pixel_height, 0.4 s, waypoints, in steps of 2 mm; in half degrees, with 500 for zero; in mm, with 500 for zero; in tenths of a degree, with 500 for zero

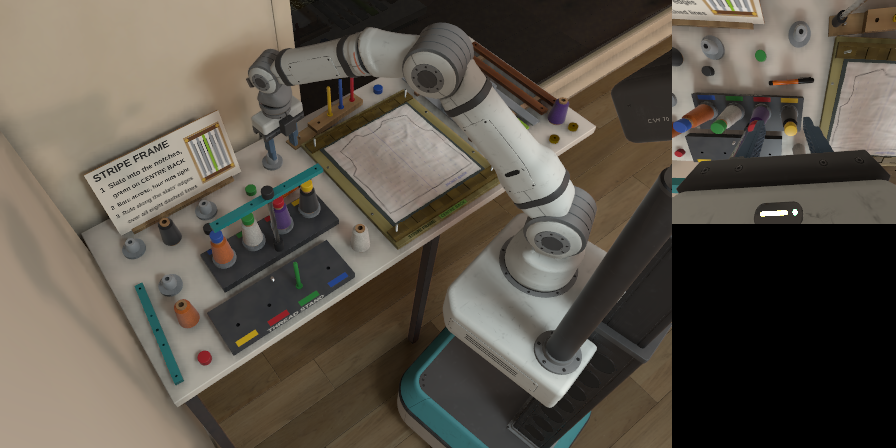R -159 975 910, 1 100 0, 73 0 68, 54. Base. Camera 1998, -3 82 57, 100 4 0

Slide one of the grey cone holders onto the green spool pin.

R271145460501500500500
